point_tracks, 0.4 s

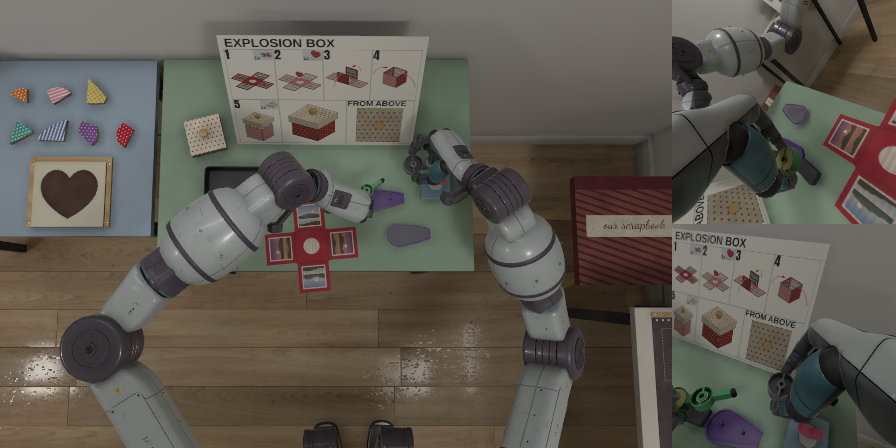R 179 -136 1243, -46 14 88, -8 -99 11, 23, tips 21 28 153, 23 85 155, 9 56 79. L 32 -52 1239, 10 -13 99, -94 -32 5, 20, tips 21 -31 153, 22 -87 155, 8 -56 79. Base. Camera 1317, 0 -12 -99
0: (449.8, 147.9, 1.137)
1: (416.4, 171.2, 1.240)
2: (414.5, 152.5, 1.245)
3: (0.021, 0.028, 0.153)
4: (0.023, 0.085, 0.155)
5: (0.009, 0.056, 0.079)
10: (345.3, 205.2, 1.121)
11: (340.9, 196.8, 1.240)
12: (358.1, 202.7, 1.238)
13: (0.021, -0.031, 0.153)
14: (0.022, -0.087, 0.155)
15: (0.008, -0.056, 0.079)
base: (0.000, 0.000, 0.000)

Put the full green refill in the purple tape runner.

0: (449.9, 147.9, 1.137)
1: (416.1, 167.9, 1.241)
2: (414.9, 155.8, 1.244)
3: (0.022, 0.035, 0.152)
4: (0.024, 0.078, 0.154)
5: (0.009, 0.056, 0.080)
10: (356.5, 200.4, 1.134)
11: (358.7, 194.0, 1.253)
12: (367.8, 200.7, 1.251)
13: (0.023, -0.046, 0.150)
14: (0.024, -0.071, 0.151)
